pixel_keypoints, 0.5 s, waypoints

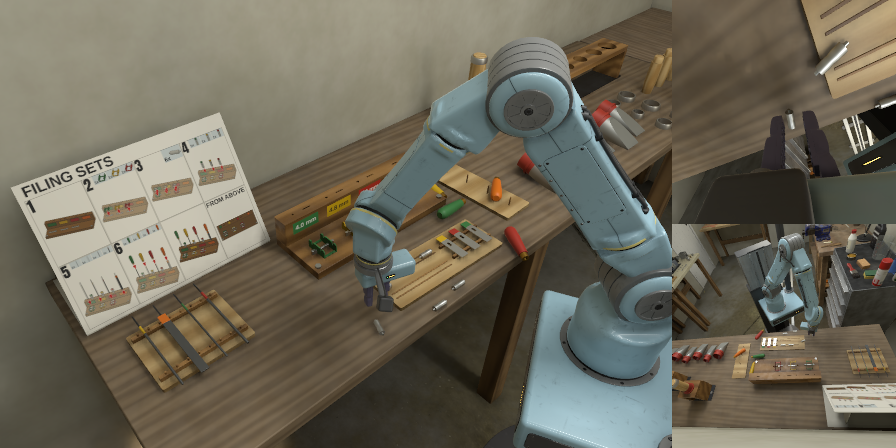R 66 140 1033, 1 77 64, 93 -25 29, 20. Camera 819, -1 -77 -63

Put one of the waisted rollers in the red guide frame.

R540568486527642487547634486
